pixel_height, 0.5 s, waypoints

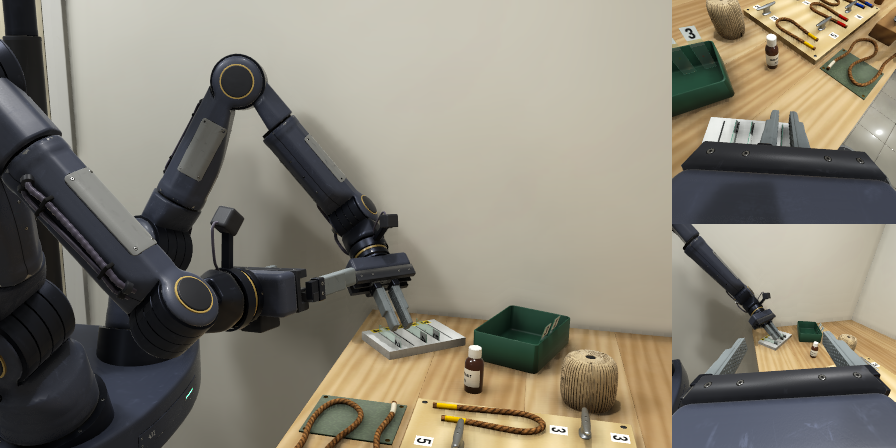R -37 257 856, 56 7 83, 83 -13 -54, 110. L 105 412 1113, 33 64 -69, -90 0 -43, 14. Camera 472, 0 22 98, 100 0 0

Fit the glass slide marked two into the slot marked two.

R306275214 L399336032500501500500
